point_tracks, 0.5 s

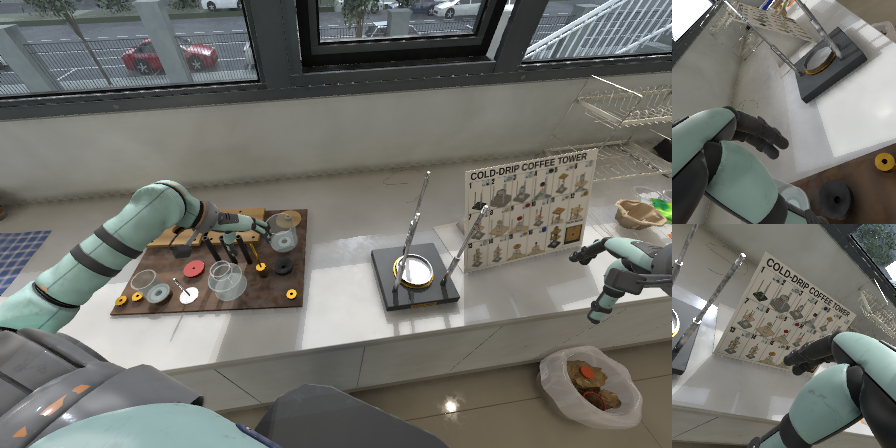R 359 86 369, 2 68 74, 38 -69 62, 81, tips 13 -10 103, 18 89 104, 3 90 105. L -198 51 604, 9 65 75, -90 38 -22, 66, tips 13 0 105, 18 -78 105, 3 -78 105. Base. Head 22 45. Camera 1455, -2 -68 -74
0: (662.7, 227.8, 0.281)
1: (594.7, 315.4, 0.338)
2: (578.4, 256.5, 0.401)
3: (0.013, -0.010, 0.103)
4: (0.018, 0.089, 0.104)
5: (0.003, 0.090, 0.105)
10: (229.9, 209.4, 0.514)
11: (232.3, 252.2, 0.595)
12: (268.0, 237.5, 0.614)
13: (0.013, 0.000, 0.105)
14: (0.018, -0.078, 0.105)
15: (0.003, -0.078, 0.105)
base: (0.000, 0.000, 0.000)
head: (0.386, 0.781)

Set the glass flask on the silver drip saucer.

0: (662.5, 227.7, 0.281)
1: (594.6, 315.4, 0.338)
2: (578.4, 256.5, 0.401)
10: (191.9, 221.4, 0.541)
11: (194.6, 261.9, 0.617)
12: (231.0, 248.1, 0.643)
13: (0.013, 0.001, 0.105)
14: (0.018, -0.079, 0.105)
15: (0.003, -0.079, 0.105)
